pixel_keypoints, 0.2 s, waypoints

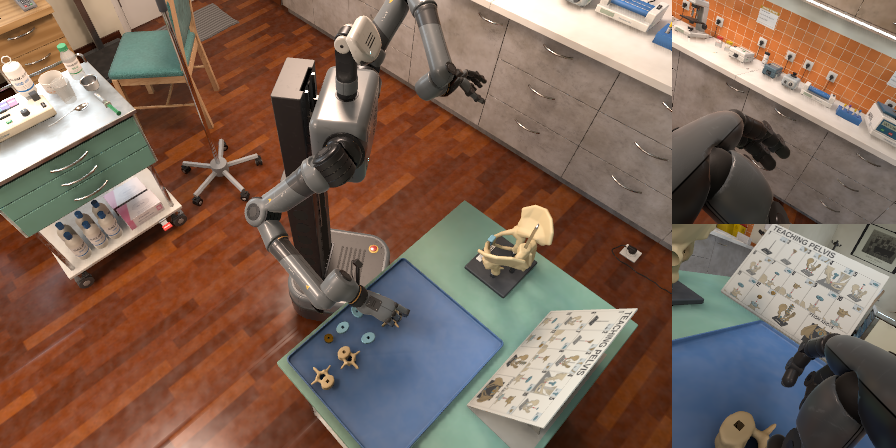R 169 272 1404, 37 47 81, 81 26 -52, 29, tips 17 15 108, 27 77 109, 6 44 75, -13 40 67. L 483 -444 1546, 86 40 31, -17 81 -56, 72, tips 17 -2 123, 28 -91 124, 6 -90 125, -17 -91 121. Base. Camera 1389, -3 -57 -82

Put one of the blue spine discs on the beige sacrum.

R533638486534640494550654494t500500500i500500500m500500500r500500500 L615274500643316498643287502t500500500i500500500m500500500r500500500
